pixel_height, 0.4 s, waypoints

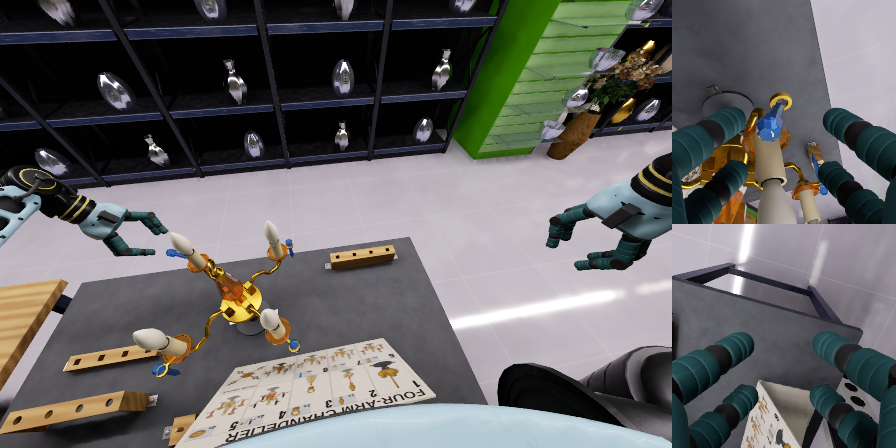R 423 336 223, 0 100 0, 44 0 -90, 33, tips 18 -25 131, 19 24 131, -19 24 131, -19 -24 131. L -476 479 343, 46 88 9, 14 -17 98, 44, tips 18 30 131, 19 -30 131, -19 -30 131, -19 30 131. Base. Head -10 50. Camera 736, 0 77 64, 100 0 0

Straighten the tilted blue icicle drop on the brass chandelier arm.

R574248400500500500501t500500500i500501500m500500500r500500500 L153245244509497500490t500495500i500505500m500505500r500495500 B500500500
